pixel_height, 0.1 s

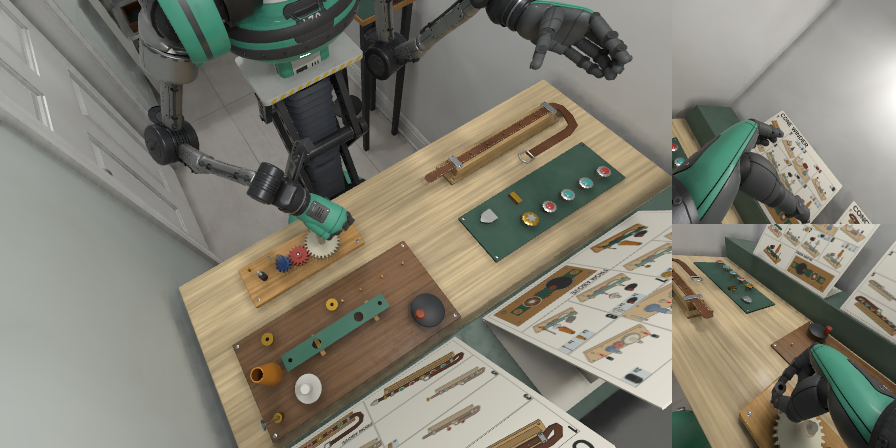R -51 688 328, 18 94 27, 83 0 -56, 4, tips 16 34 124, 16 60 125, 7 45 63, -10 43 56, -22 42 50. L 334 379 430, -10 5 -99, -99 2 10, 96, tips 15 12 123, 21 -106 124, 4 -106 125, -13 -107 122, -28 -104 102. Base. Camera 770, -9 91 41, 100 9 0

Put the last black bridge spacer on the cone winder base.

R341219077500500500496t502517494i503484494m500500500r500499500l500500500 L577060391 B500500500
